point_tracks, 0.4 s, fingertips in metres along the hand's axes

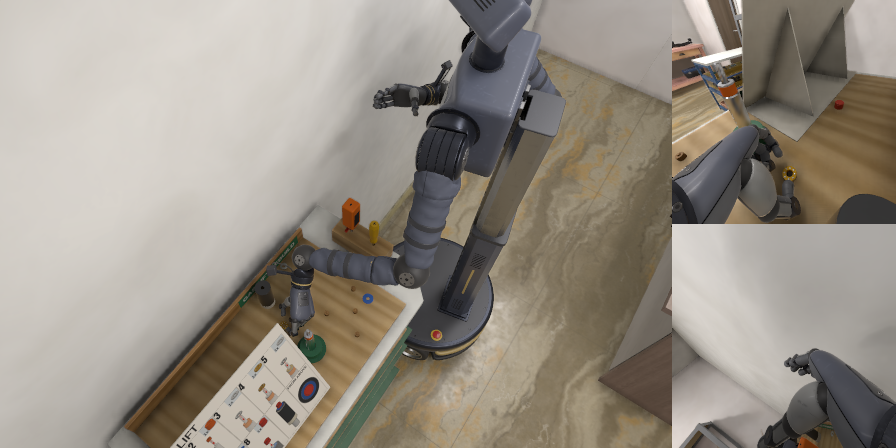R 177 -345 1499, -35 64 -69, -91 -40 9, 96, tips 15 -12 123, 21 106 124, 4 106 125, -13 107 122, -28 104 102. L -151 295 1531, -44 60 67, -34 -80 49, 21, tips 17 -21 107, 17 -72 108, 6 -43 74, -10 -40 66, -21 -39 59. Camera 1500, -2 -51 -86
0: (406.4, 85.4, 1.582)
1: (414.4, 111.7, 1.494)
2: (377.6, 96.5, 1.505)
3 thumb: (0.015, -0.012, 0.123)
4 index: (0.021, 0.106, 0.124)
5 middle: (0.004, 0.106, 0.125)
6 ring: (-0.013, 0.107, 0.122)
7 little: (-0.028, 0.104, 0.102)
10: (300.1, 302.5, 1.451)
11: (282.0, 316.2, 1.541)
12: (286.1, 328.7, 1.521)
13 thumb: (0.017, -0.021, 0.107)
14 index: (0.017, -0.072, 0.108)
15 middle: (0.006, -0.043, 0.074)
16 ring: (-0.010, -0.040, 0.066)
17 little: (-0.021, -0.039, 0.059)

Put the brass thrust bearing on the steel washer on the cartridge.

10: (299.6, 304.3, 1.461)
11: (281.6, 317.8, 1.551)
12: (285.7, 330.3, 1.531)
16 ring: (-0.010, -0.041, 0.066)
